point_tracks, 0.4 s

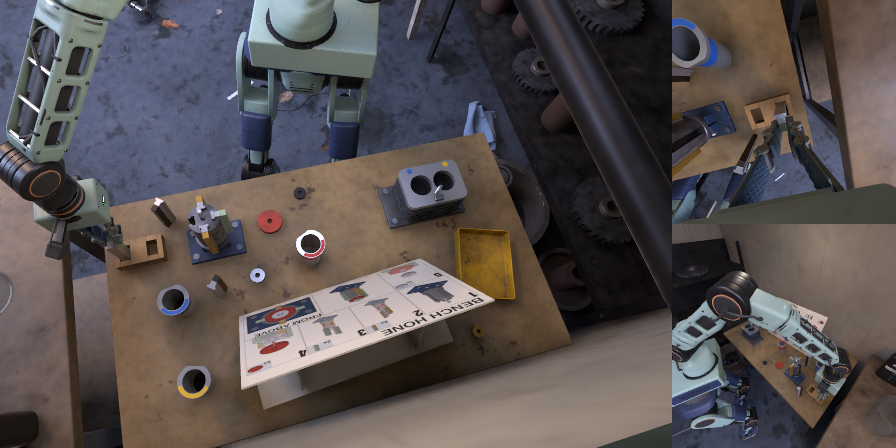R -446 24 875, -8 35 93, -97 21 -16, 11. Base. Camera 1765, 7 -35 -94
0: (81.0, 212.4, 0.763)
1: (117.2, 233.6, 0.877)
2: (100.5, 236.9, 0.872)
base: (0.000, 0.000, 0.000)

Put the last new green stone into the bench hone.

0: (75.3, 207.9, 0.744)
1: (110.0, 230.8, 0.857)
2: (99.1, 232.9, 0.854)
